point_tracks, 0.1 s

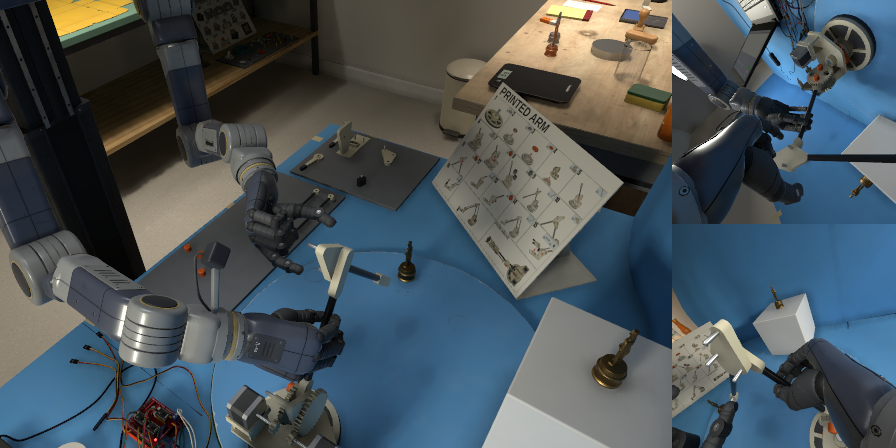R -13 135 735, 46 -7 88, 83 37 -41, 4, tips 15 36 124, 21 55 125, 4 56 125, -13 57 121, -27 52 109. L -35 28 764, 86 35 -38, 51 -72 48, 50, tips 15 -3 123, 15 -93 126, 6 -43 75, -10 -41 66, -21 -39 60. Base. Camera 816, -1 -76 -65
0: (277.3, 343.2, 0.629)
1: (318.3, 315.9, 0.740)
2: (332.6, 323.6, 0.730)
3: (0.015, 0.036, 0.124)
4: (0.021, 0.055, 0.125)
5: (0.004, 0.056, 0.125)
6: (-0.013, 0.057, 0.121)
7: (-0.027, 0.052, 0.109)
10: (245.1, 213.8, 0.809)
11: (323.3, 225.1, 0.781)
12: (297.6, 260.8, 0.747)
13: (0.015, -0.003, 0.123)
14: (0.015, -0.093, 0.126)
15: (0.006, -0.043, 0.075)
16: (-0.010, -0.041, 0.066)
17: (-0.021, -0.039, 0.060)
base: (0.000, 0.000, 0.000)

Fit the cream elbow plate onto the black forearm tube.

0: (277.1, 343.1, 0.629)
1: (319.3, 316.5, 0.739)
2: (331.1, 322.9, 0.731)
3: (0.016, 0.051, 0.119)
4: (0.020, 0.047, 0.123)
5: (0.004, 0.051, 0.123)
6: (-0.013, 0.053, 0.120)
10: (250.8, 207.7, 0.835)
11: (326.7, 220.1, 0.816)
12: (309.4, 246.4, 0.783)
13: (0.015, -0.013, 0.110)
14: (0.015, -0.082, 0.114)
16: (-0.010, -0.041, 0.065)
